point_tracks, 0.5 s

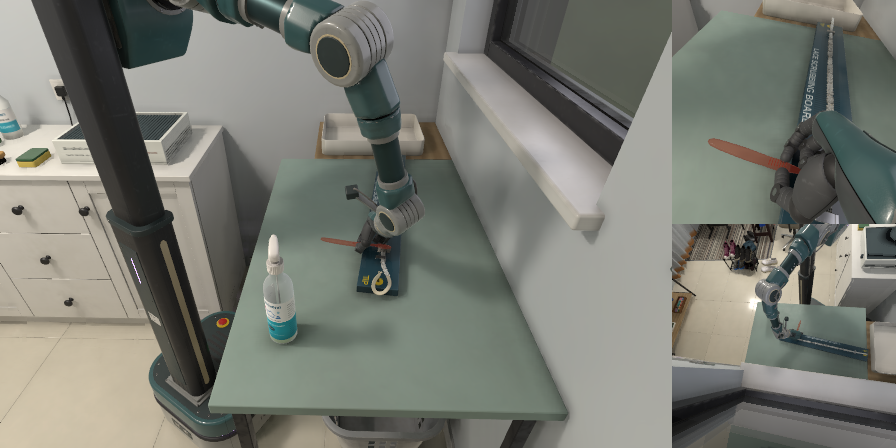R 55 54 978, -43 70 56, 26 -50 83, 2, tips 17 34 107, 19 55 108, 6 45 63, -10 43 56, -22 42 51. Base. Camera 638, -1 -81 -58
0: (382.4, 209.6, 0.910)
1: (356.7, 248.0, 0.969)
2: (358.6, 243.1, 0.986)
3: (0.017, 0.034, 0.107)
4: (0.019, 0.055, 0.108)
5: (0.006, 0.045, 0.063)
6: (-0.010, 0.043, 0.056)
7: (-0.022, 0.042, 0.051)
base: (0.000, 0.000, 0.000)

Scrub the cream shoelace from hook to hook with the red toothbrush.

0: (383.7, 204.2, 0.887)
1: (357.3, 243.6, 0.946)
2: (359.1, 239.0, 0.963)
3: (0.019, 0.049, 0.099)
4: (0.022, 0.041, 0.098)
6: (-0.010, 0.044, 0.056)
7: (-0.021, 0.041, 0.051)
